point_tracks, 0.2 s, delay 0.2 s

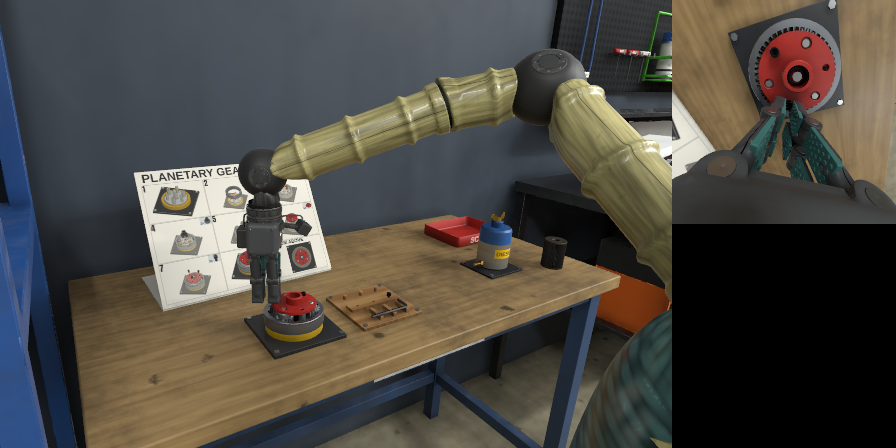R -132 130 866, -2 95 30, -1 30 -95, 9. Base. Camera 473, 3 -95 -31
0: (263.9, 231.5, 0.830)
1: (266.7, 287.8, 0.880)
2: (264.3, 294.5, 0.852)
base: (0.000, 0.000, 0.000)

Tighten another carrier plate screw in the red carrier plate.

0: (267.3, 229.0, 0.841)
1: (276.2, 284.6, 0.892)
2: (261.2, 291.2, 0.864)
